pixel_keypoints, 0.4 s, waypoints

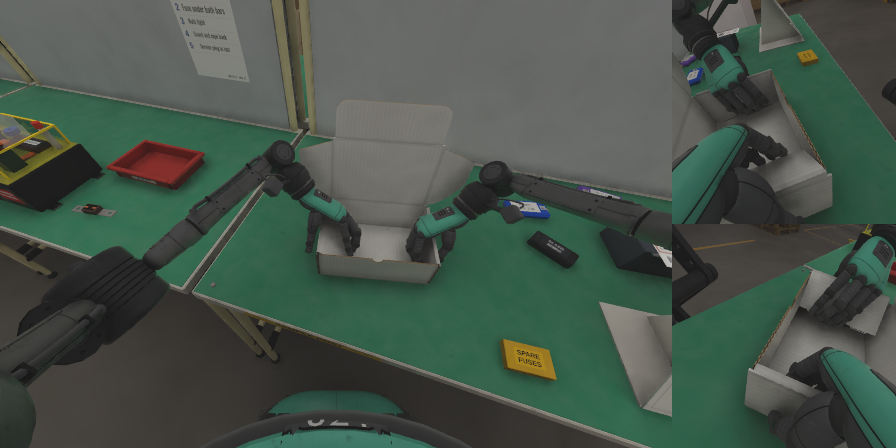R 207 87 579, -2 88 48, -100 -4 5, 8, tips 18 37 122, 23 59 124, 4 60 123, -12 61 121, -28 63 109. L -14 54 570, 0 89 45, -100 -4 7, 81, tips 15 0 126, 21 -94 128, 4 -99 126, -13 -96 122, -28 -97 106. Base. Head 0 46. Camera 529, 0 -63 -77

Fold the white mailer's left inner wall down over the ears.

R600490526595562511585561511t502507497i500499500m500500500r500500500l500500500 L504470534474536509513546537t500498500i500497499m500500500r500501500l500499500 B500500500 E500500
